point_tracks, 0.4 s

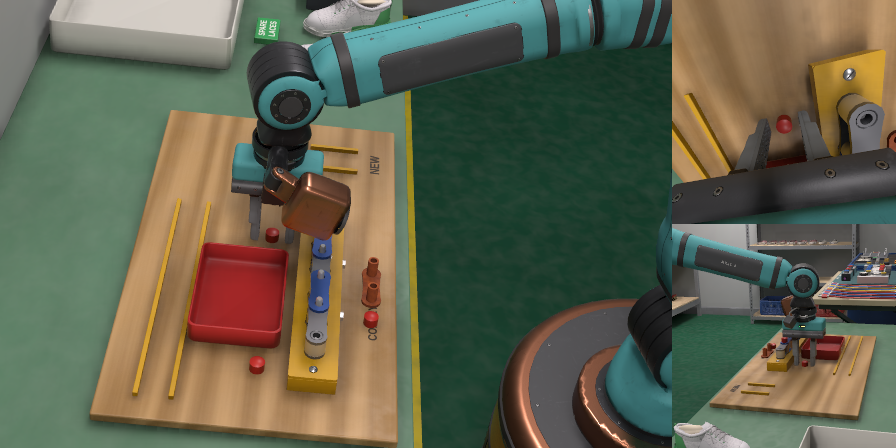R -83 9 1468, -10 77 63, 99 10 4, 34. Camera 972, 10 -77 -63
0: (278.1, 155.6, 1.392)
1: (251.1, 227.4, 1.467)
2: (292.0, 231.6, 1.469)

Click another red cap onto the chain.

0: (278.1, 155.0, 1.391)
1: (264.0, 228.3, 1.467)
2: (279.3, 229.8, 1.467)
